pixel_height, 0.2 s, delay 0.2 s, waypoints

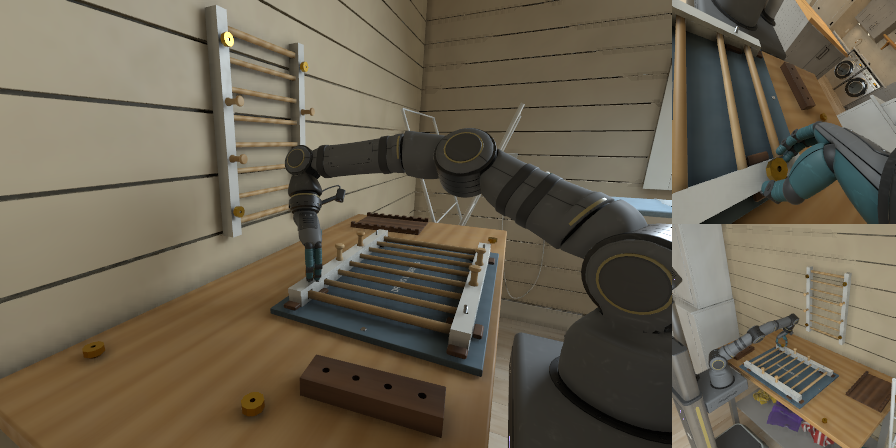R -45 247 609, -2 99 14, 10 14 -99, 36, tips 13 15 105, 20 63 105, 5 64 105. Base. Camera 309, 0 24 97, 100 0 0

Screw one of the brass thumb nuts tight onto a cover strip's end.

R311269061500457499501t499499500i500500500m500499500 B500500500
